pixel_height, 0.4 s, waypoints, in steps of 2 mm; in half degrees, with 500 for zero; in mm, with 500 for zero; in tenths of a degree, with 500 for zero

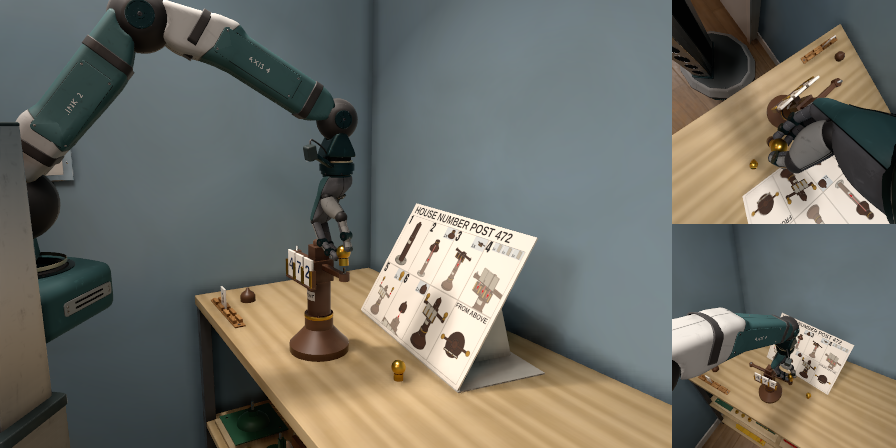R 11 224 899, 38 80 -47, -51 60 62, 17, tips 15 31 124, 24 62 125, 6 64 125. Base. Camera 1278, 0 19 98, 100 0 0

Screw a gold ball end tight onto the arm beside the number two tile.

R341254521500500500485t501511497i499493498m500493497 B500500500
